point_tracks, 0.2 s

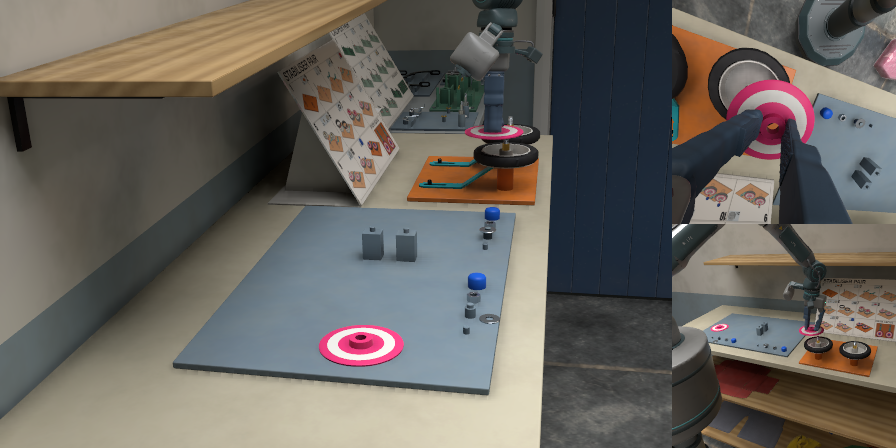R 295 -185 1599, 0 98 21, -23 21 -95, 28. Base. Camera 536, -5 -94 -34
0: (494.3, 59.8, 1.574)
1: (492.7, 123.5, 1.622)
2: (491.4, 126.0, 1.576)
base: (0.000, 0.000, 0.000)

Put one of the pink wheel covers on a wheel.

0: (499.9, 52.1, 1.625)
1: (497.8, 114.6, 1.661)
2: (497.4, 115.6, 1.642)
